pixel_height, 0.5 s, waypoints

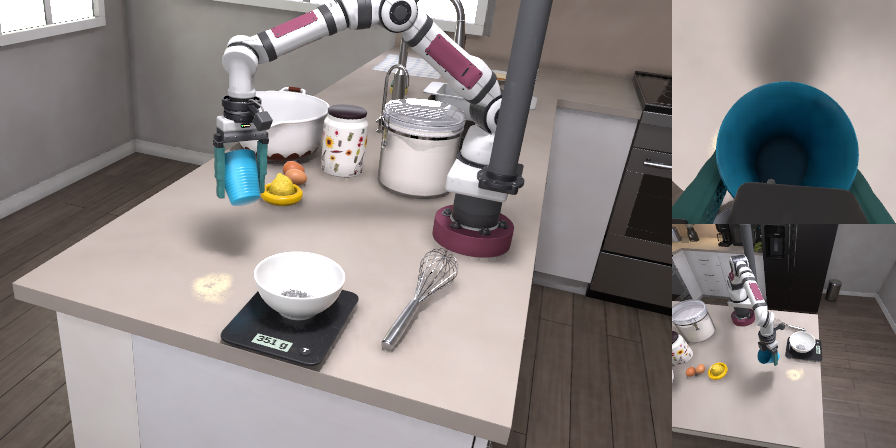R -143 483 1106, 1 100 -3, 88 1 48, 68. Camera 625, 3 44 90, 100 -8 0

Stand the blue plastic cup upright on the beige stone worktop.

R217188095559498532490
